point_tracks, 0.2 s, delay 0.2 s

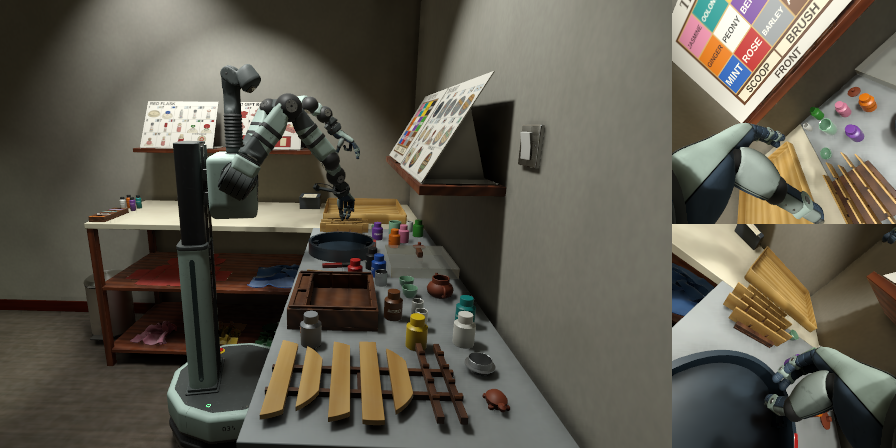R 32 -28 1555, -2 97 25, 48 -21 85, 15, tips 13 25 104, 20 52 105, 5 53 105, -9 34 56. L 46 -293 1711, -1 97 25, -99 3 -17, 81, tips 13 11 103, 20 -89 104, 5 -89 105, -9 -34 56. Base. Camera 1282, 1 -97 -25
0: (343.9, 185.9, 1.525)
1: (341.0, 216.8, 1.540)
2: (345.1, 215.1, 1.570)
3: (0.013, 0.025, 0.104)
4: (0.020, 0.052, 0.105)
5: (0.005, 0.053, 0.105)
6: (-0.009, 0.034, 0.056)
10: (346.1, 127.4, 1.682)
11: (334.2, 155.8, 1.703)
12: (356.9, 155.8, 1.720)
13: (0.013, 0.011, 0.103)
14: (0.020, -0.089, 0.104)
15: (0.005, -0.089, 0.105)
16: (-0.009, -0.034, 0.056)
base: (0.000, 0.000, 0.000)

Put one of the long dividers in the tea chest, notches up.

0: (344.9, 187.4, 1.626)
1: (343.1, 216.4, 1.641)
2: (345.3, 214.6, 1.673)
3: (0.013, 0.026, 0.104)
4: (0.020, 0.053, 0.105)
6: (-0.009, 0.034, 0.055)
10: (346.1, 127.4, 1.682)
11: (334.2, 155.8, 1.703)
12: (356.9, 155.7, 1.720)
13: (0.013, 0.010, 0.103)
